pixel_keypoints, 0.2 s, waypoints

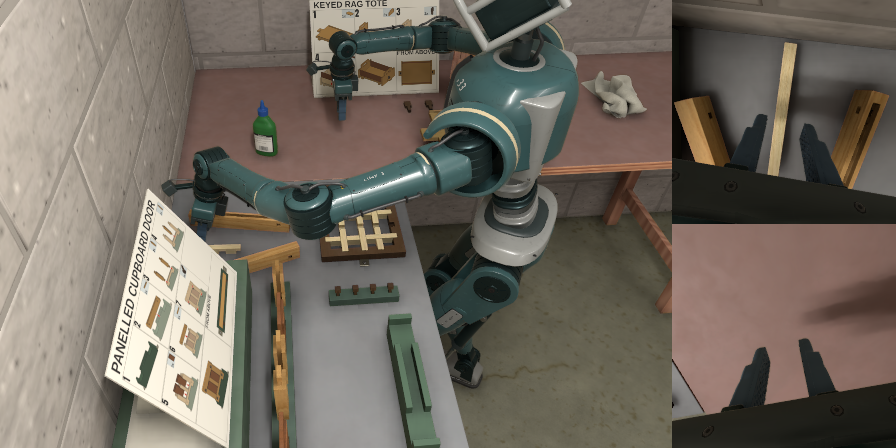R 16 -327 1682, -1 72 70, -9 -69 71, 32. L -313 20 1355, -24 71 66, 4 -67 74, 36. Base. Camera 1871, 1 -72 -69

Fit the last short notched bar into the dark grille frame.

R505277500505340500504325500 L363461502359505502356530502 B500500500
